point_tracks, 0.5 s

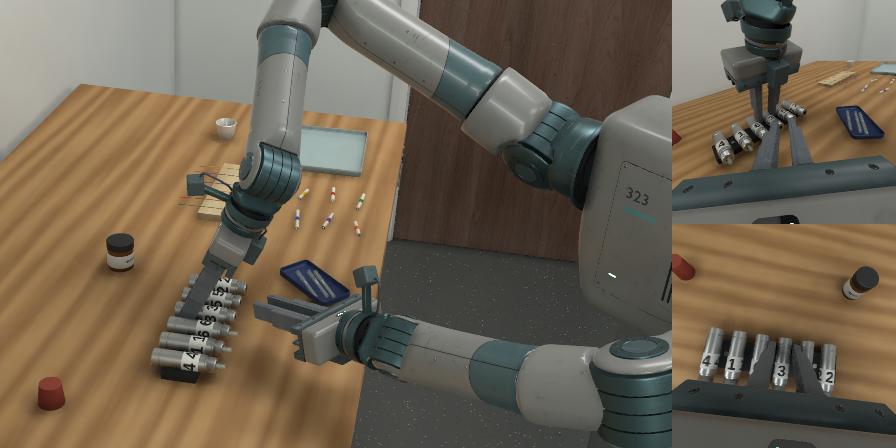R -215 122 1488, -48 74 47, 13 -48 87, 29. L -97 121 1440, -71 -14 69, 69 -31 65, 16. Camera 876, 8 -87 -48
0: (225.8, 246.4, 1.432)
1: (186.8, 313.7, 1.467)
2: (195.2, 295.6, 1.510)
10: (326.2, 324.4, 1.358)
11: (276.9, 302.3, 1.452)
12: (258.5, 311.3, 1.429)

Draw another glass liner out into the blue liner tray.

0: (220.7, 242.8, 1.388)
1: (180.6, 312.4, 1.423)
2: (189.3, 293.7, 1.466)
10: (325.2, 325.6, 1.355)
11: (275.2, 303.6, 1.449)
12: (256.9, 312.7, 1.425)
